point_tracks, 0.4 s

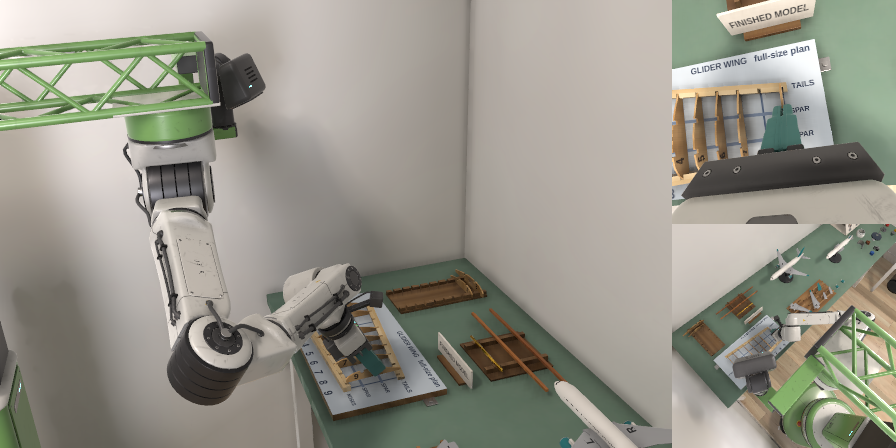R 77 276 1355, 56 69 46, 29 36 -89, 2. Base. Camera 841, -5 -92 -39
0: (340.2, 326.9, 1.300)
1: (372.7, 362.1, 1.365)
2: (376.5, 368.2, 1.346)
base: (0.000, 0.000, 0.000)

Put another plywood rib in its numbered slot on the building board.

0: (340.5, 329.5, 1.302)
1: (373.1, 364.7, 1.366)
2: (376.5, 370.3, 1.349)
